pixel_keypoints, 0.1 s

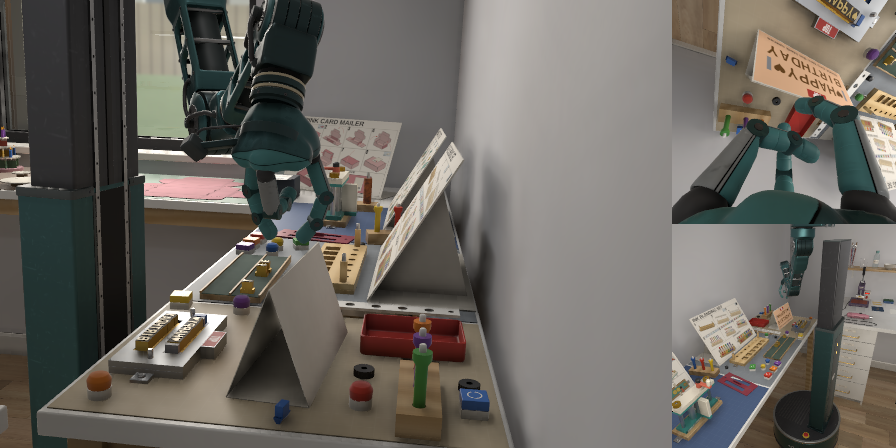R -63 12 790, 3 90 44, 26 -43 86, 34, tips 0 30 107, 21 12 153, -20 12 153. Base. Camera 372, 4 -98 -20

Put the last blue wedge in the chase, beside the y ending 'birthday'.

R440370501440527504453499499t500500499i500500500m500500500 B520499460
